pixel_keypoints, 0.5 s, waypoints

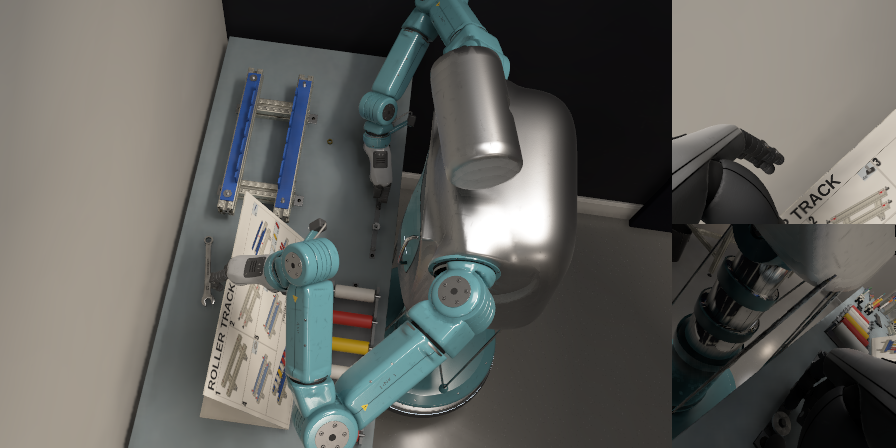R 108 -88 1786, -4 42 91, 4 91 -42, 17, tips 17 24 107, 17 69 108, 6 44 74. L -149 110 1290, -4 42 91, 99 14 -2, 96, tips 15 12 123, 21 -106 124, 4 -106 125. Base. Camera 2365, 4 -42 -91

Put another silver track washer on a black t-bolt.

R547411500542438499543453501t500505500i500495500m500500500 L412553500 B500500500
